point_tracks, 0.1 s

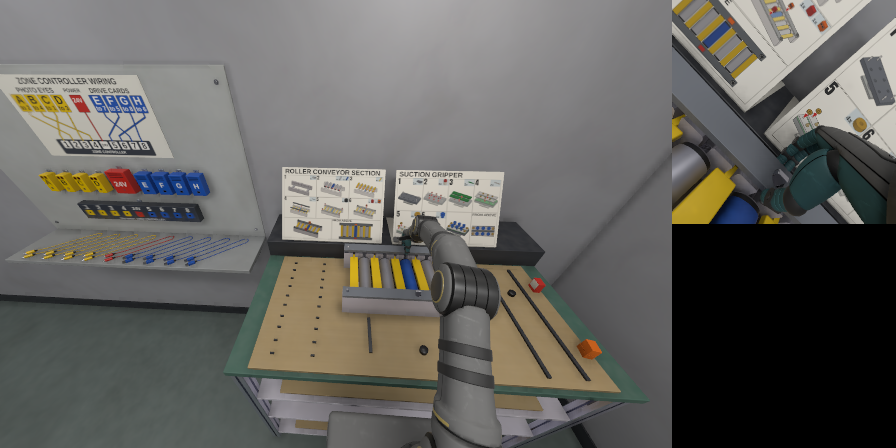R 270 95 870, 3 81 59, 9 -59 80, 30, tips 13 17 104, 17 60 105, 4 60 105. Base. Camera 715, 0 -80 -60
0: (409.6, 222.6, 0.800)
1: (405.6, 252.0, 0.850)
2: (403.5, 243.2, 0.891)
3: (0.013, 0.017, 0.104)
4: (0.017, 0.060, 0.105)
5: (0.004, 0.060, 0.105)
base: (0.000, 0.000, 0.000)

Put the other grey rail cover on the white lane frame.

0: (409.2, 223.8, 0.803)
1: (404.9, 251.6, 0.860)
2: (403.4, 245.4, 0.888)
3: (0.014, 0.041, 0.097)
4: (0.017, 0.045, 0.101)
5: (0.004, 0.050, 0.102)
